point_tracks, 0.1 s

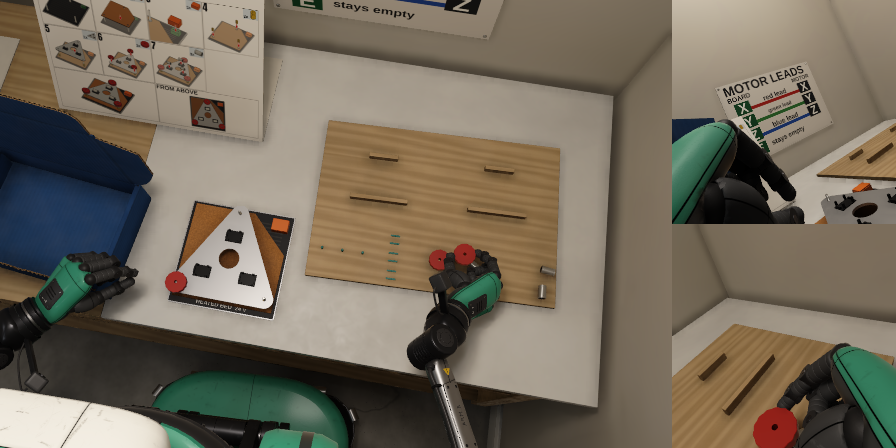R 228 57 1104, -9 -52 85, 99 -12 3, 20, tips 15 21 124, 15 69 126, 7 44 66, -10 42 59, -22 41 54. L -341 88 1036, 68 -14 72, -40 75 53, 0, tips 15 -36 125, 16 -57 125, 6 -44 74, -10 -40 66, -22 -39 60. Base. Camera 1146, 0 -31 -95
0: (485.4, 298.5, 1.003)
1: (453.9, 257.1, 1.104)
2: (476.6, 254.3, 1.105)
3: (0.015, 0.021, 0.124)
4: (0.015, 0.069, 0.126)
5: (0.007, 0.044, 0.066)
6: (-0.010, 0.042, 0.059)
7: (-0.022, 0.041, 0.054)
10: (54.5, 293.0, 0.950)
11: (126.1, 281.1, 1.042)
12: (128.9, 272.5, 1.031)
13: (0.015, -0.036, 0.125)
14: (0.016, -0.057, 0.125)
15: (0.006, -0.044, 0.074)
16: (-0.010, -0.040, 0.066)
17: (-0.022, -0.039, 0.060)
base: (0.000, 0.000, 0.000)

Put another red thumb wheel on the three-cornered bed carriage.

0: (461.7, 289.8, 1.006)
1: (430.3, 250.9, 1.107)
2: (444.1, 247.4, 1.108)
3: (0.016, 0.026, 0.123)
4: (0.016, 0.064, 0.125)
5: (0.007, 0.045, 0.065)
6: (-0.010, 0.042, 0.058)
7: (-0.022, 0.041, 0.052)
10: (54.5, 293.1, 0.950)
11: (126.1, 281.1, 1.042)
12: (128.9, 272.5, 1.031)
13: (0.015, -0.036, 0.124)
